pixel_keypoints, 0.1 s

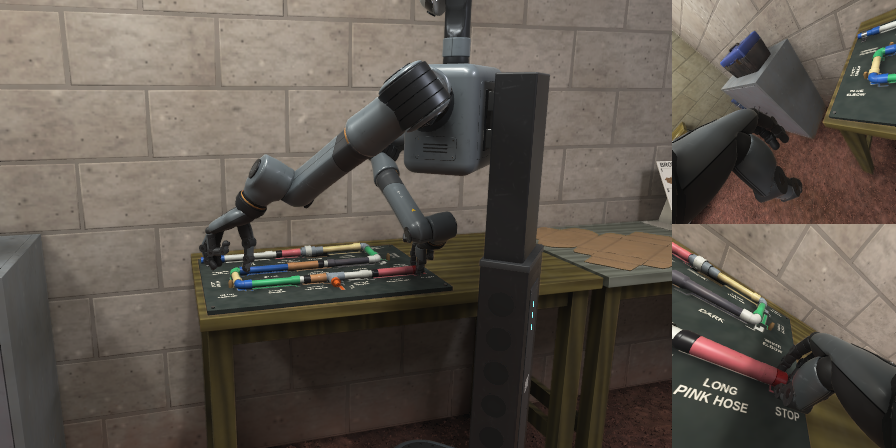R 243 133 1685, -8 89 44, -4 -44 90, 2, tips 17 37 122, 26 70 125, 6 40 119, -14 43 56. L -224 84 1214, -1 98 22, 94 8 -33, 56, tips 16 -11 123, 27 -83 124, 6 -83 124, -13 -40 67. Base. Camera 543, 0 -97 -23

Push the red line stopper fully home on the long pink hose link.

R588512501583567504582563499t503525489i498479494m500500500r500500500 L394474501413559500379553502t500500500i500500500m500500500r500500500 B500500501
